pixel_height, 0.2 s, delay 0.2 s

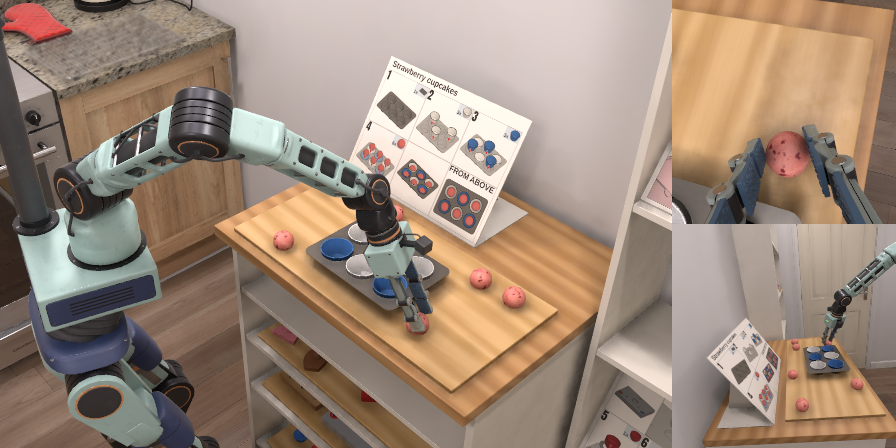R 155 1123 1204, 38 91 -14, -35 0 -94, 41. Camera 1180, 0 60 80, 100 1 0

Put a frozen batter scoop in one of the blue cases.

R413284111500493500497
